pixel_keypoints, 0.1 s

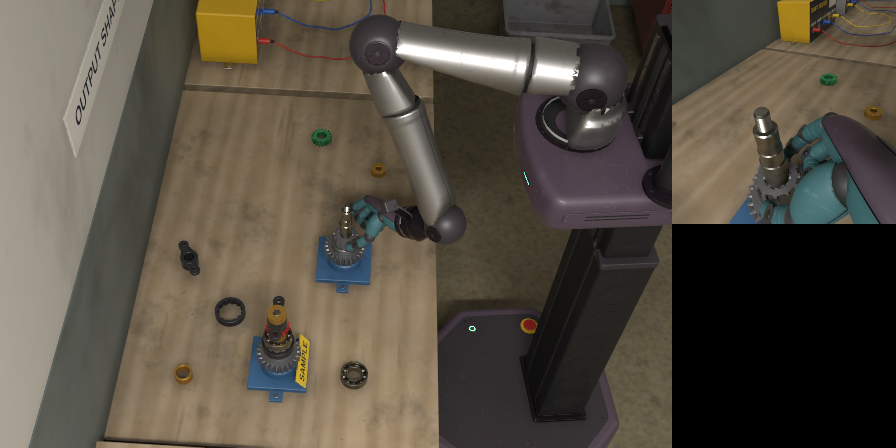R 24 20 1821, -67 55 50, -20 -78 59, 30, tips 16 17 124, 16 78 126, 6 45 63, -10 43 56, -22 42 51. Base. Camera 1536, 2 -62 -78

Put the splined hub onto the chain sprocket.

R559447490520522485511479493t500482500i500518500m500498506r500498504l501499503 B500500500
